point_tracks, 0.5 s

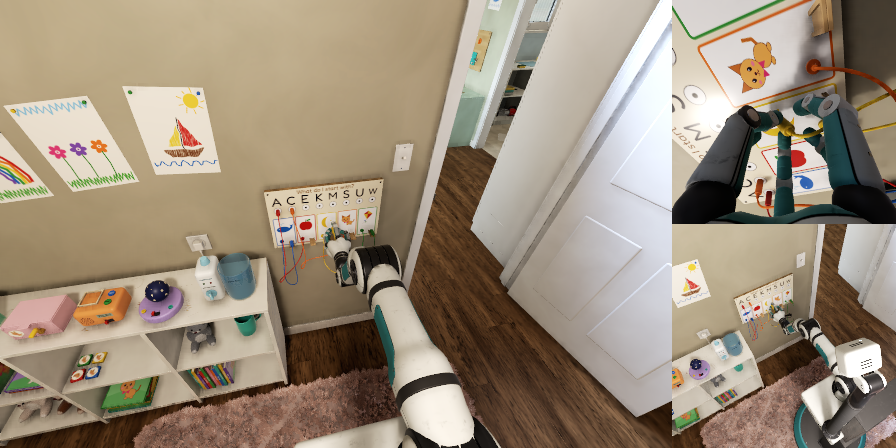R -11 33 1213, -21 -63 75, -93 36 5, 26, tips 0 -16 147, 30 -10 147, 20 28 146, -7 11 148, -37 -12 146. Base. Head -12 40. Camera 1668, 0 -77 -64
0: (338.4, 250.0, 1.123)
1: (337.4, 228.6, 1.212)
2: (327.5, 232.5, 1.214)
3: (0.000, -0.016, 0.147)
4: (0.030, -0.010, 0.147)
5: (0.020, 0.028, 0.146)
6: (-0.007, 0.011, 0.148)
7: (-0.037, -0.012, 0.146)
base: (0.000, 0.000, 0.000)
head: (-0.208, 0.698)

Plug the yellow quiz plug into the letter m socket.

0: (339.2, 249.2, 1.105)
1: (337.4, 227.8, 1.194)
2: (328.8, 231.1, 1.195)
3: (0.000, -0.014, 0.147)
4: (0.021, -0.007, 0.147)
5: (0.016, 0.022, 0.146)
6: (-0.007, 0.010, 0.147)
7: (-0.030, -0.010, 0.146)
